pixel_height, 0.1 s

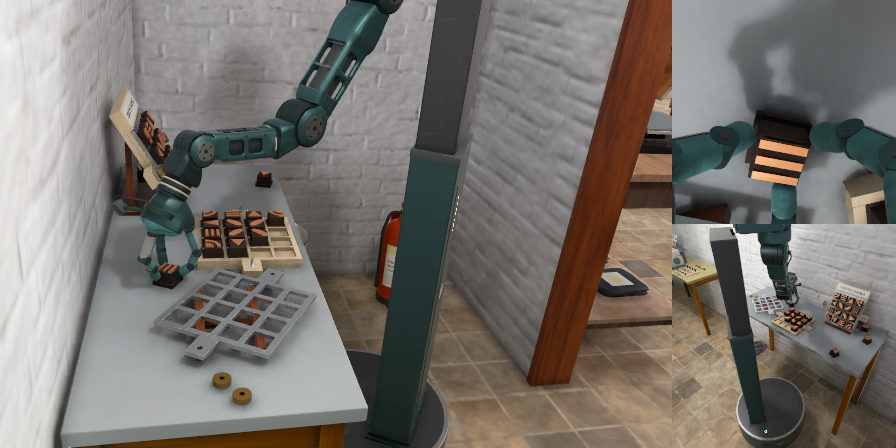R -278 602 1077, -5 100 8, 50 -4 86, 44, tips 0 -31 152, 25 15 152, -26 15 152. Base. Camera 637, 4 41 91, 100 -9 0

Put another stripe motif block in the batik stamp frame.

R167268030500500500482t500504499i497498499m504498499 B500500500
